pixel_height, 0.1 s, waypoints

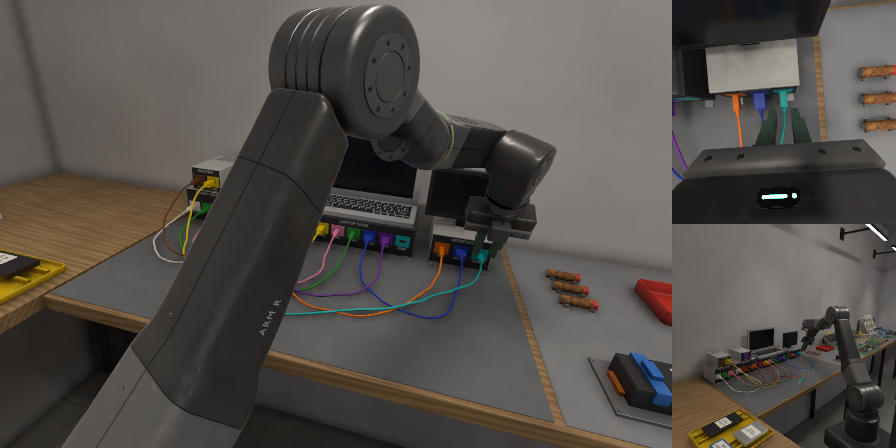R 320 320 641, 12 90 42, 96 0 -26, 20. Base. Camera 392, 2 40 92, 100 -6 0

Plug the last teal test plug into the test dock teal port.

R476250089500484500504 B501500501
